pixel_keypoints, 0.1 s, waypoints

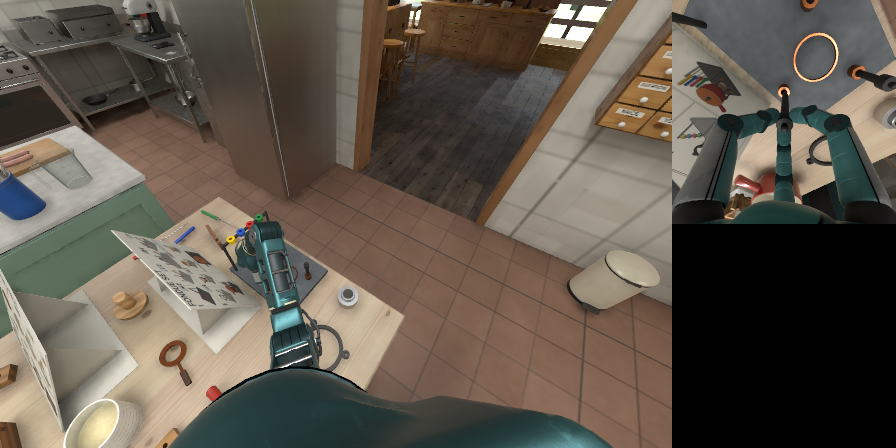R -233 161 792, 1 66 75, 93 27 -25, 14, tips 0 -15 152, 14 8 152, -13 7 152. Base. Head -26 49. Camera 1643, 0 -66 -75

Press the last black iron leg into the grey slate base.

R417543504424573502429576506t499512494i480490487m519489487 B500500500 E501500
